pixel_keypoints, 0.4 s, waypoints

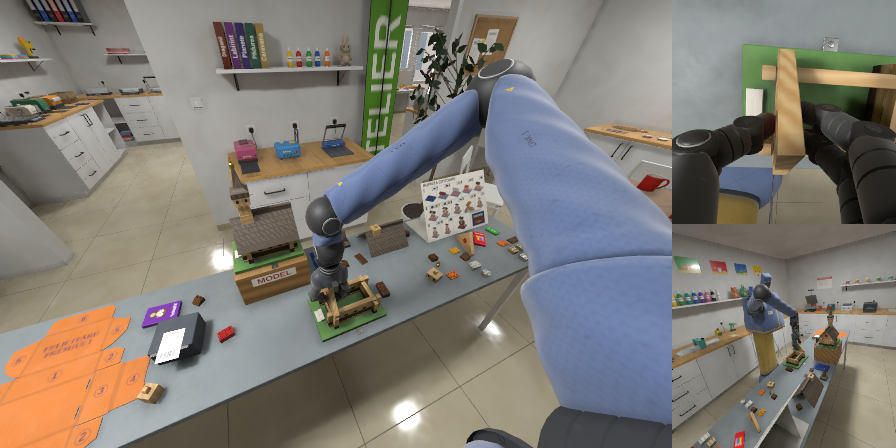R -20 241 748, -1 69 73, 92 -28 28, 10, tips 0 -17 176, 15 15 178, -15 15 177. Base. Camera 768, 0 -79 -61

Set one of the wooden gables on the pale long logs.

R493581507490610508496606505t500526487i500479491m500479491 B500500500
